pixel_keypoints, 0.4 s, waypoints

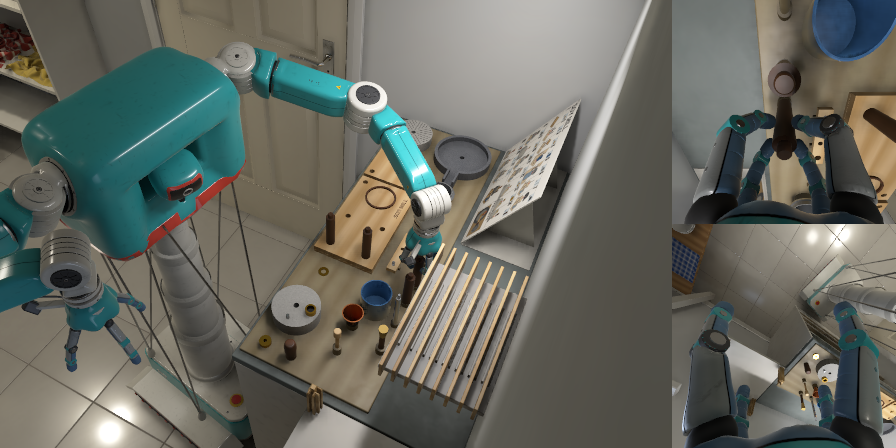R -392 190 1027, -1 65 76, 61 -60 52, 126, tips 0 -73 123, 72 0 123, 0 72 123, -72 0 123. L 204 94 1460, -1 65 76, -95 22 -20, 28, tips 0 20 123, 21 0 123, 0 -21 123, -22 0 123. Base. Camera 1279, 1 -65 -76

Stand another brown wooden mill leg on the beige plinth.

R251605500 L588509500575558501589553499t500497500i494500500m500505500r506500500 B500500500
